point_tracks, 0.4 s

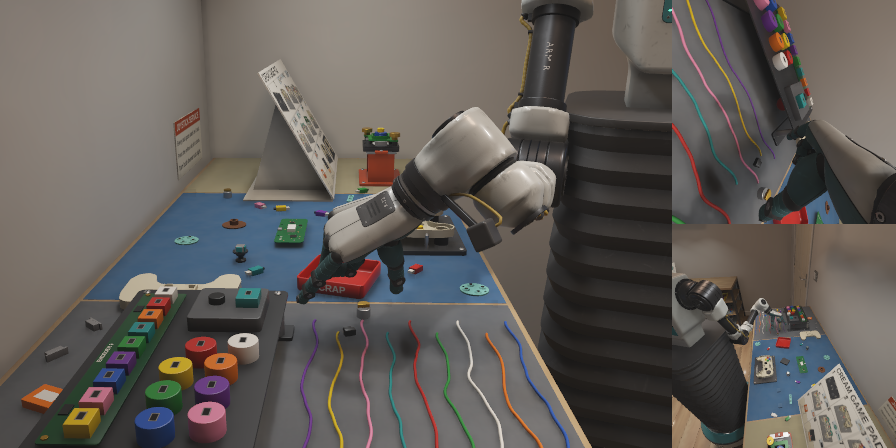R 17 80 765, -14 72 68, -96 7 -27, 71, tips 15 -12 123, 15 105 124, 6 43 74, -10 41 66, -22 39 59. Base. Camera 372, 0 -95 -31
0: (366.6, 217.2, 0.684)
1: (385.2, 286.1, 0.777)
2: (312.7, 293.9, 0.753)
3: (0.015, -0.012, 0.123)
4: (0.015, 0.105, 0.124)
5: (0.006, 0.043, 0.074)
6: (-0.010, 0.041, 0.066)
7: (-0.022, 0.039, 0.059)
base: (0.000, 0.000, 0.000)

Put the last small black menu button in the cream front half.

0: (381.8, 281.5, 0.659)
1: (385.5, 305.7, 0.779)
2: (314.2, 316.2, 0.752)
3: (0.016, -0.012, 0.123)
